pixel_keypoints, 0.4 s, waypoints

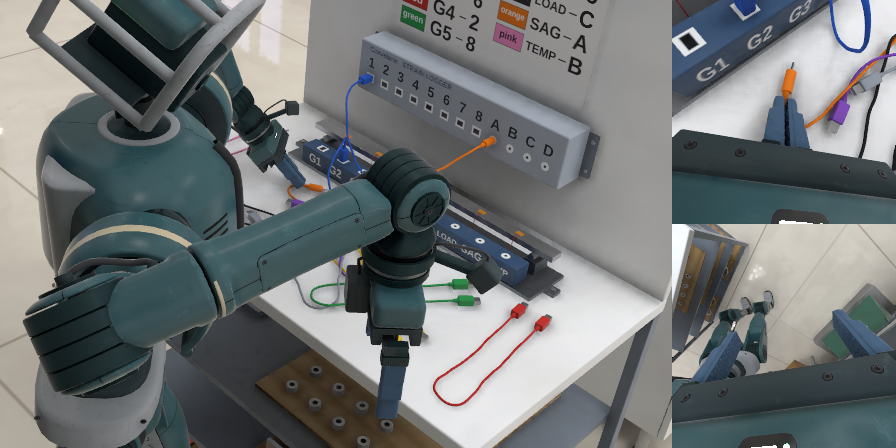R 46 141 1005, -8 82 56, 5 57 -82, 110. L -77 -89 2018, 58 71 41, -11 56 -82, 2. Base. Camera 1090, 8 -82 -56

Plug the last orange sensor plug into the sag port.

R558566500 L426369500461442498462428503 B500500500
